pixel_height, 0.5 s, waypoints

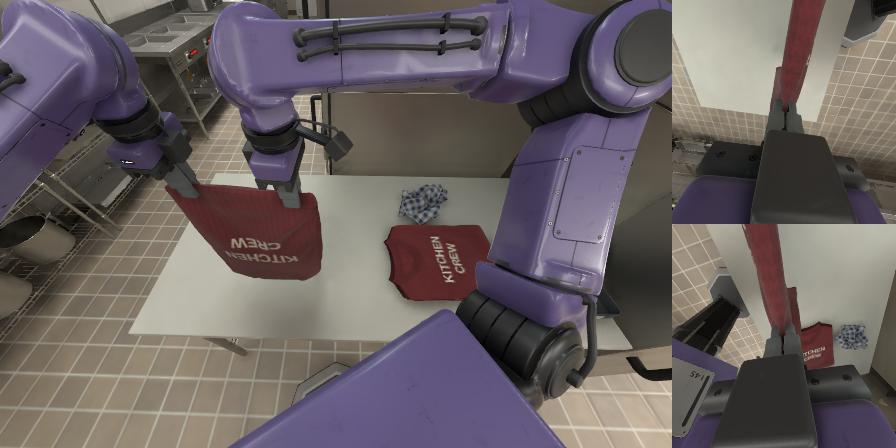R -77 285 282, 2 99 11, 12 -11 99, 7. L -270 286 308, 1 99 10, -13 10 -99, 6. Base. Head -28 52. Camera 687, 0 79 62, 100 0 0

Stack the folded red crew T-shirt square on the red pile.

R292196403500501500497 L189187401500500500498 B522497325
